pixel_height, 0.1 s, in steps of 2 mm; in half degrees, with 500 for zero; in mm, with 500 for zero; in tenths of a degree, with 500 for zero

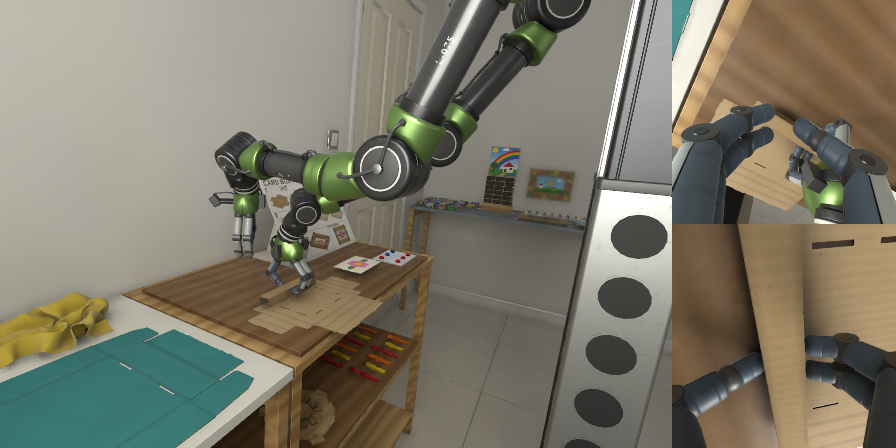R -96 396 933, 13 99 -8, 85 -15 -50, 28, tips 0 -23 129, 12 23 130, -12 23 130. L -197 267 872, 0 100 0, 2 0 100, 16, tips 0 17 145, 12 -17 147, -12 -16 147. Base. Camera 1195, 1 22 98, 100 -6 0

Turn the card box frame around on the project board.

R290291400500500500511t500494500i500505500m500505500 L246248464500500500501t500501500i500500500m500501500
